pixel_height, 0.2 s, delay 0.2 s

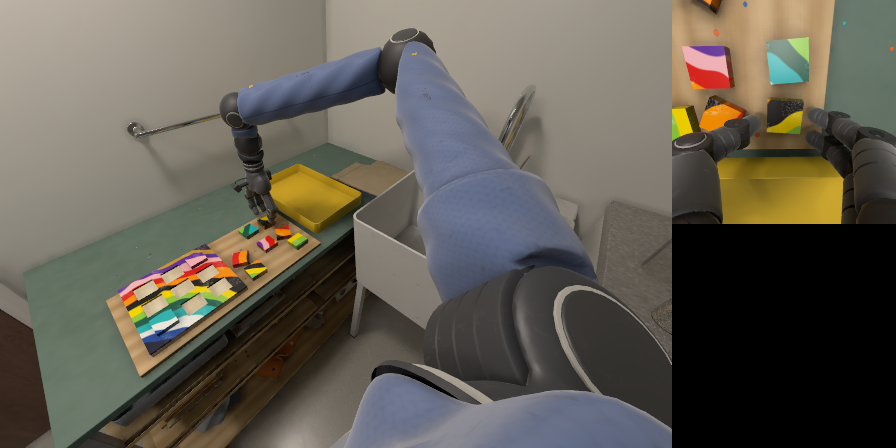R -256 553 710, 0 100 0, -69 0 72, 57, tips 0 -40 177, 15 39 178, -15 39 178. Head -42 40. Camera 616, 0 65 76, 100 0 0

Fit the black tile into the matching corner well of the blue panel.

R265216044500501500500t500500500i500500500m500501500
